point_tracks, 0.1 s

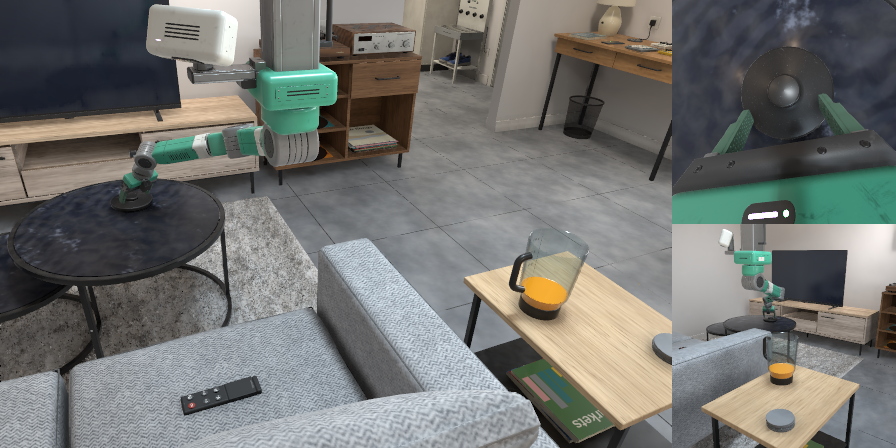R -734 -106 1833, -47 55 69, 59 -38 71, 92. Base. Camera 1363, 4 -86 -50
0: (140.6, 173.6, 1.750)
1: (120.0, 199.2, 1.794)
2: (146.9, 188.7, 1.873)
base: (0.000, 0.000, 0.000)

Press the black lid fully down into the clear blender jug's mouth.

0: (138.0, 174.4, 1.763)
1: (117.8, 199.7, 1.807)
2: (144.6, 189.1, 1.886)
